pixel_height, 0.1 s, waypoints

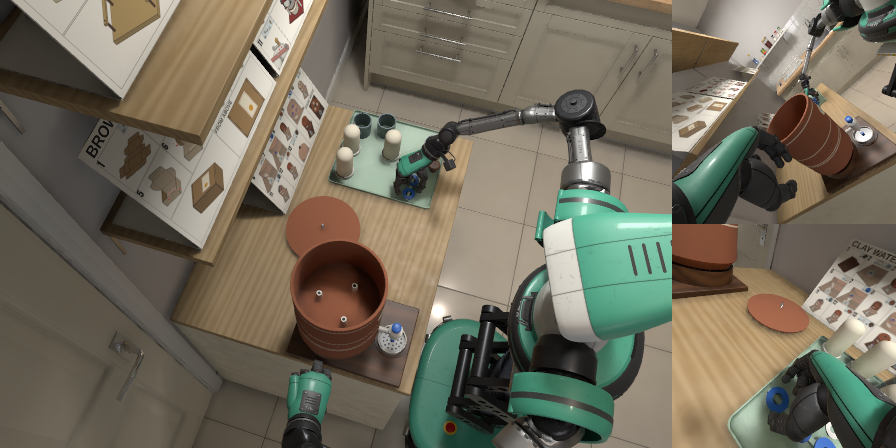R 212 1524 846, 4 96 -28, -100 1 -9, 28, tips 15 17 124, 15 77 125, 6 44 74, -10 41 66, -21 39 60. L -45 1168 208, -11 95 29, -24 26 -94, 24, tips 15 -27 124, 23 -67 125, 6 -66 125, -10 -40 66, -22 -40 59. Base. Camera 1556, 0 90 43, 100 0 0

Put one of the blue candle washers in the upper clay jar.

R408191023500500500501t500499500i500500500m500500500r500500500l500500500 L314387388500500500499t500499500i500500500m500500500r500501499l501500499 B500500500
